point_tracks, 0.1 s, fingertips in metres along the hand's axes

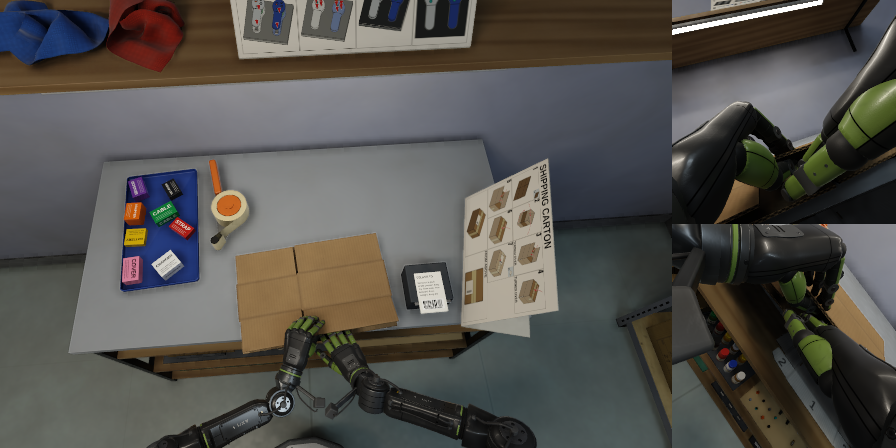R 15 388 1208, -3 38 92, -50 -80 32, 31, tips 55 104 74, 27 144 97, 4 156 100, -18 146 97, -40 123 85. L -45 271 1196, 44 -48 76, 3 85 52, 0, tips 16 -33 124, 22 -46 124, 6 -47 122, -13 -47 122, -27 -49 109. Base. Camera 1237, 1 -44 -90
0: (342.6, 359.3, 1.097)
1: (345.3, 371.9, 1.200)
2: (336.0, 355.2, 1.216)
3 thumb: (0.055, 0.104, 0.074)
4 index: (0.027, 0.144, 0.097)
5 middle: (0.004, 0.156, 0.100)
6 ring: (-0.018, 0.146, 0.097)
7 little: (-0.040, 0.123, 0.085)
10: (296.2, 352.8, 1.105)
11: (318.7, 324.6, 1.201)
12: (318.3, 319.2, 1.190)
13 thumb: (0.016, -0.033, 0.124)
14 index: (0.022, -0.046, 0.124)
15 middle: (0.006, -0.047, 0.122)
16 ring: (-0.013, -0.047, 0.122)
17 little: (-0.027, -0.049, 0.109)
base: (0.000, 0.000, 0.000)

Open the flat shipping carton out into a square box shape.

0: (342.0, 358.5, 1.102)
1: (345.3, 372.2, 1.203)
2: (336.3, 356.1, 1.220)
4 index: (0.026, 0.143, 0.097)
5 middle: (0.004, 0.153, 0.103)
6 ring: (-0.017, 0.144, 0.097)
10: (295.3, 352.5, 1.093)
11: (318.4, 324.3, 1.189)
12: (318.1, 318.8, 1.179)
13 thumb: (0.018, -0.057, 0.115)
14 index: (0.019, -0.033, 0.118)
15 middle: (0.005, -0.042, 0.119)
16 ring: (-0.011, -0.041, 0.119)
